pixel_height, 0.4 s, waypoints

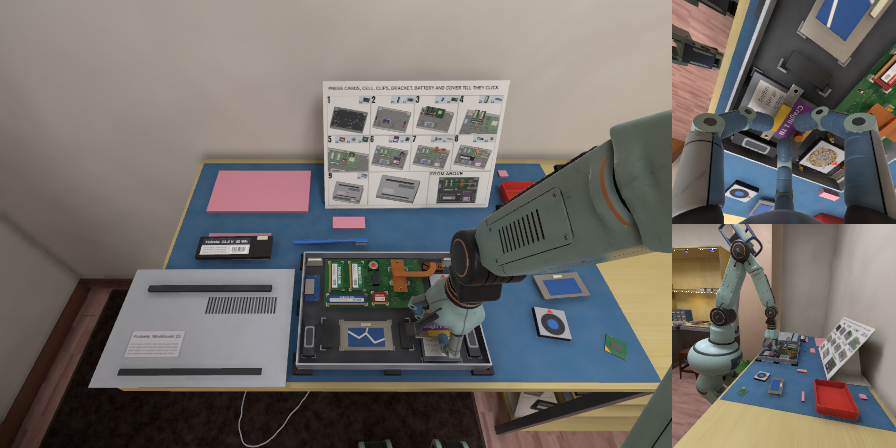R 195 609 228, 0 100 0, 0 0 100, 26, tips 0 -21 133, 18 10 133, -18 11 133. Base. Head 0 52. Camera 648, 0 79 62, 100 0 0

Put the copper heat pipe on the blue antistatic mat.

R432308043500538500496t500501500i499500500m500499500 B500500500
